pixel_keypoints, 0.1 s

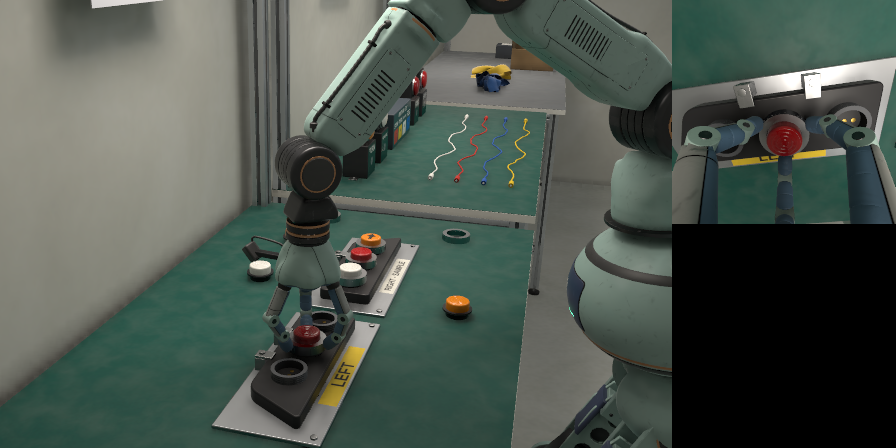R -40 160 1072, -1 94 34, 81 -19 55, 52, tips 0 -35 146, 30 18 146, -27 17 146. Base. Camera 1368, 1 -94 -34

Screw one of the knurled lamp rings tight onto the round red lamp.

R472547498451675494491650503t500498500i502501500m498501500
